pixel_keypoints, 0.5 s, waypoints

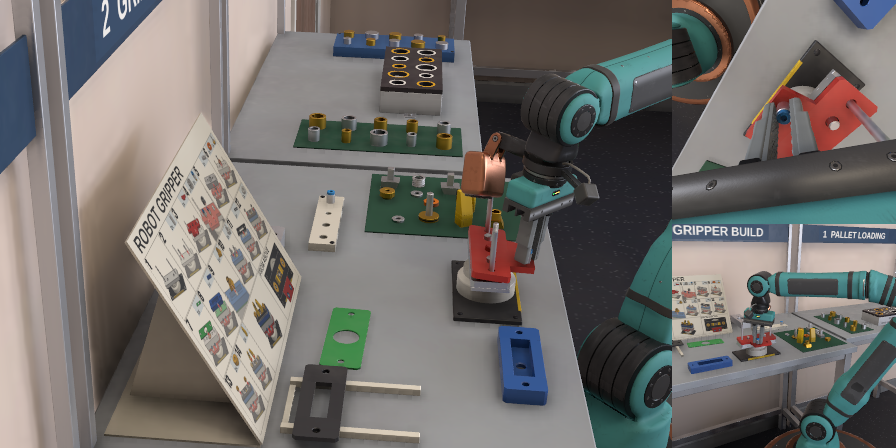R 282 42 1582, -12 89 43, -70 23 -68, 13. Camera 798, 3 -90 -43

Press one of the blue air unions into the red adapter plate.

R698423498692532495684538501
